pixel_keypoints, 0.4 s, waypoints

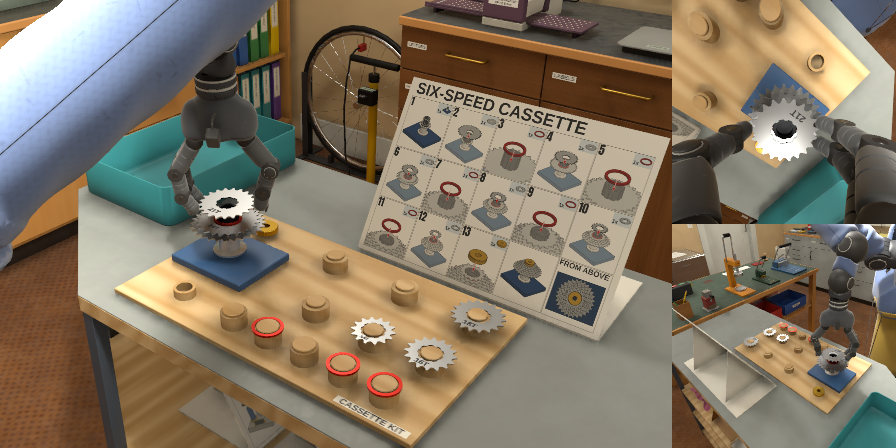R -169 -40 1219, 1 84 55, -100 -2 4, 81, tips 0 -53 177, 15 51 178, -15 51 178. Base. Camera 691, 1 -87 -49

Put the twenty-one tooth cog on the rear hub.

R384360500418464501363462501t500505500i500497500m500494500 B500500500
